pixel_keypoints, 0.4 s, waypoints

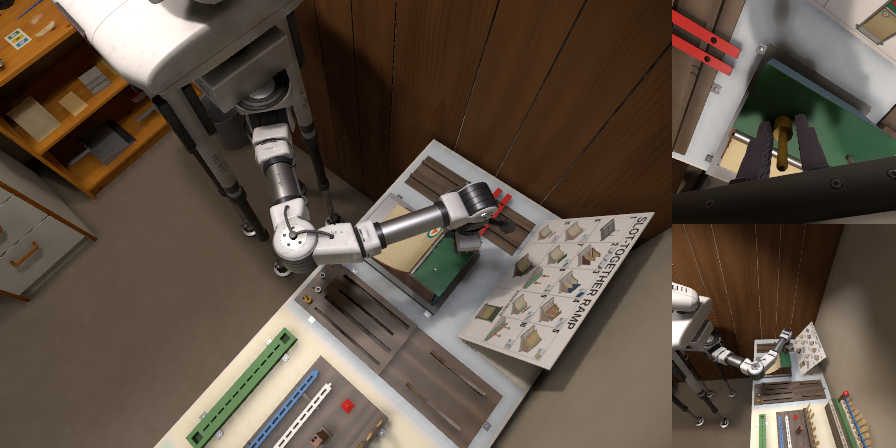R 298 45 1025, 9 39 92, 4 92 -40, 25. Base. Camera 1106, -9 -40 -91

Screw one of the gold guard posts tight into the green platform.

R629497500618517497621534502 B500500500
